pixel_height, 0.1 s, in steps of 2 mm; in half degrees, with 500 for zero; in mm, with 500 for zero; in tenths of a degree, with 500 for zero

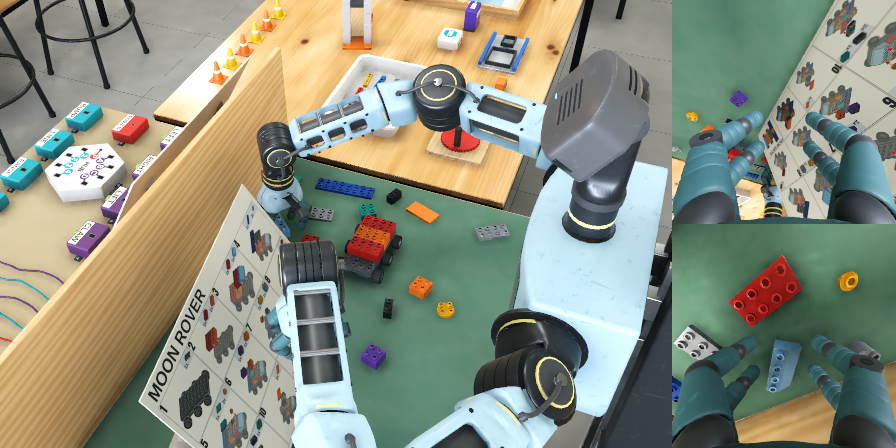R -140 1050 1047, -4 100 5, -80 0 -60, 55, tips 18 -36 131, 19 36 131, -19 35 131, -19 -36 131. L -67 880 648, -6 97 25, -97 0 -25, 43, tips 19 30 131, 19 -29 131, -19 -30 131, -19 30 131. Base. Camera 1973, -2 71 71, 100 3 0

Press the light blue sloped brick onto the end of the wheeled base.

R281227460500500500501t500500501i500500500m500500500r500500500 L307336547500500500501t500500500i500500500m500501500r500500500 B500500500
